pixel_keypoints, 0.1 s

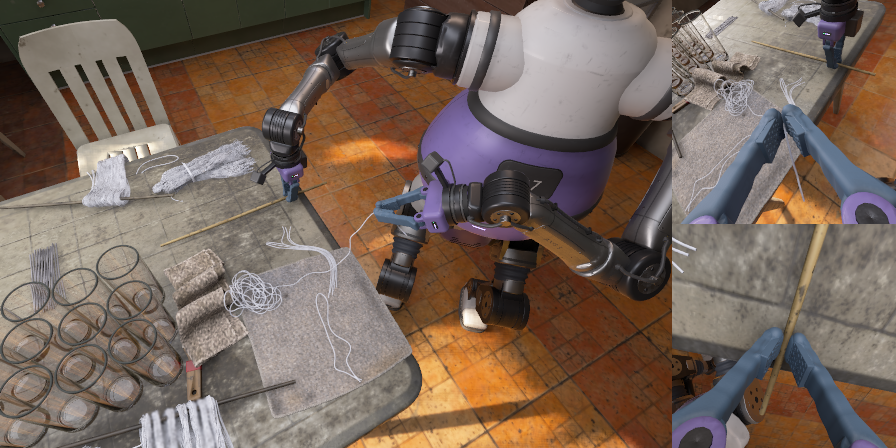R -116 -77 949, -2 61 80, -48 -70 52, 5. L 86 -24 690, -84 7 53, 31 -75 58, 0. Camera 725, 2 -60 -80

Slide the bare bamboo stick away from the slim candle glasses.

R458398509464456507459444511 L610470500
